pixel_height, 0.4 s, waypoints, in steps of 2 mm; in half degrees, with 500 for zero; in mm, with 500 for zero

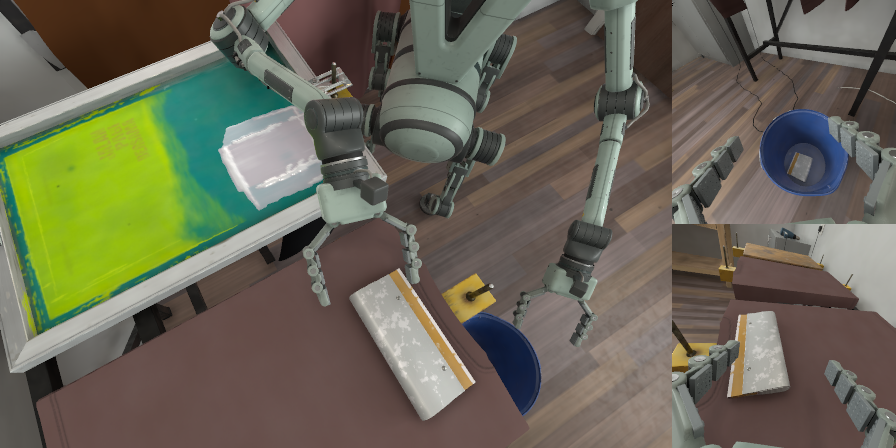R 48 505 98, 21 48 -85, -97 -1 -24, 116. L 473 849 67, -24 57 -79, -95 1 30, 116. Camera 1332, 0 93 37, 100 0 0

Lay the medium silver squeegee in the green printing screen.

R408322404508467505500 L544334242500500500500
